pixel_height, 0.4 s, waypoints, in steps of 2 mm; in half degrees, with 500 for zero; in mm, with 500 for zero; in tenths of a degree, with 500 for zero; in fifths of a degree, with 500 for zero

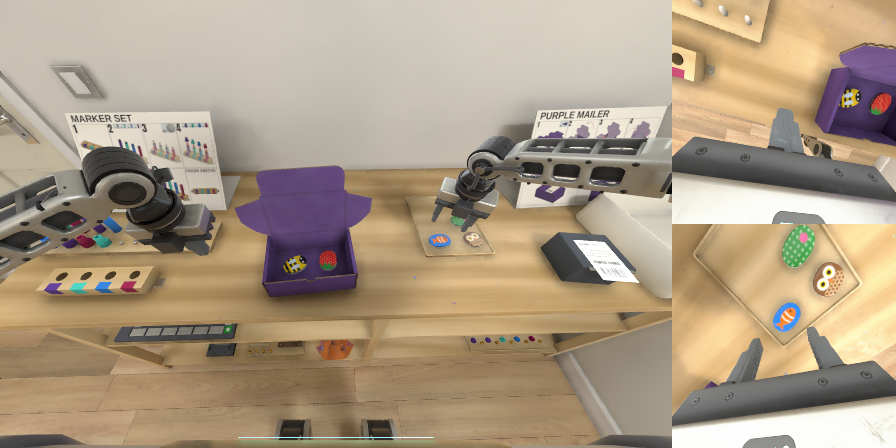R 294 430 388, 7 99 15, 89 1 -45, 63. L -277 380 267, -2 99 17, 99 0 11, 0. Base. Head 0 49. Camera 1342, 0 75 66, 100 0 0

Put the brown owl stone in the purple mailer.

R481222444498522501501 L201248481500500500501 B500500500
